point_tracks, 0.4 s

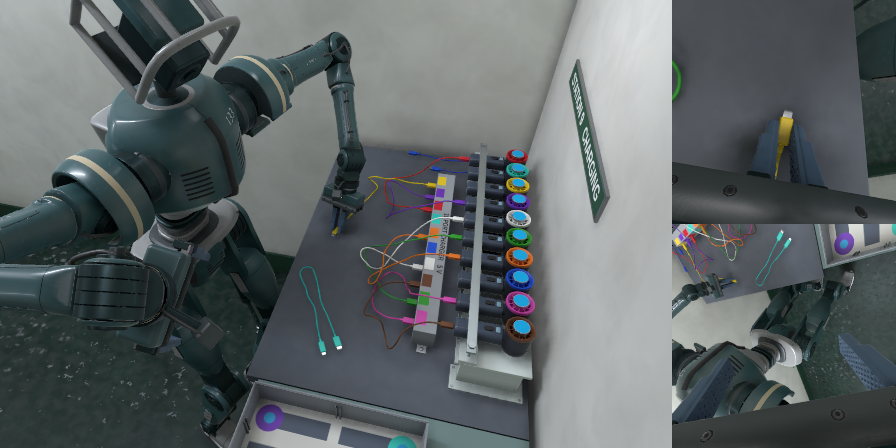R -206 101 680, 4 17 98, -29 94 -15, 110. L 4 11 1425, -18 88 44, -84 -37 39, 13. Base. Camera 1012, -1 -72 -69
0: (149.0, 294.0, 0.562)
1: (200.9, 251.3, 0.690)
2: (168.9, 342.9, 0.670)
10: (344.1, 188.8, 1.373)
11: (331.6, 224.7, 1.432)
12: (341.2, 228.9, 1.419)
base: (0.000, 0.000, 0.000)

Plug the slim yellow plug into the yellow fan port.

0: (149.4, 294.1, 0.562)
1: (201.2, 251.3, 0.690)
2: (169.1, 342.9, 0.670)
10: (345.5, 185.5, 1.371)
11: (335.0, 222.4, 1.428)
12: (340.9, 225.0, 1.420)
base: (0.000, 0.000, -0.001)
